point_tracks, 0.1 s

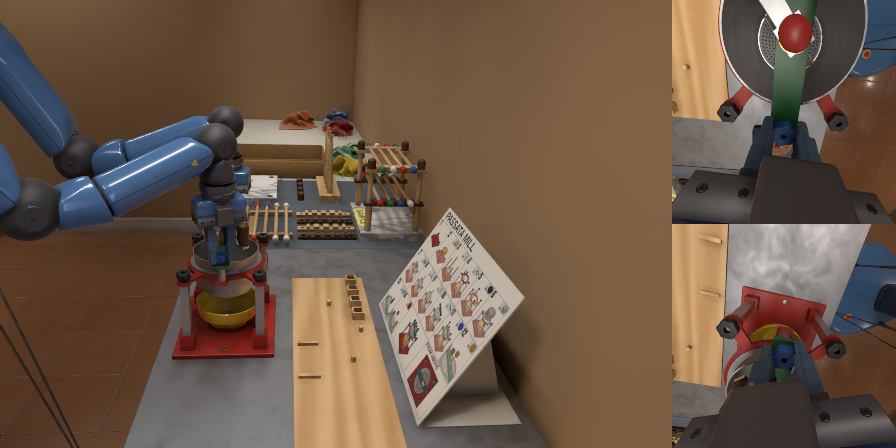R -227 61 1043, -4 93 37, -88 14 -46, 25. L -245 -9 1216, -4 93 37, -100 -4 -1, 25. Base. Camera 683, 4 -93 -37
0: (217.5, 196.7, 0.998)
1: (230.9, 252.1, 1.053)
2: (208.8, 256.0, 1.033)
10: (226.8, 168.8, 1.171)
11: (219.0, 218.7, 1.215)
12: (238.5, 219.4, 1.216)
base: (0.000, 0.000, 0.000)

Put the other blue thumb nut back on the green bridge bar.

0: (217.2, 197.3, 0.999)
1: (234.1, 254.3, 1.048)
2: (205.2, 254.8, 1.040)
10: (226.5, 169.3, 1.172)
11: (217.9, 217.5, 1.226)
12: (239.0, 221.5, 1.208)
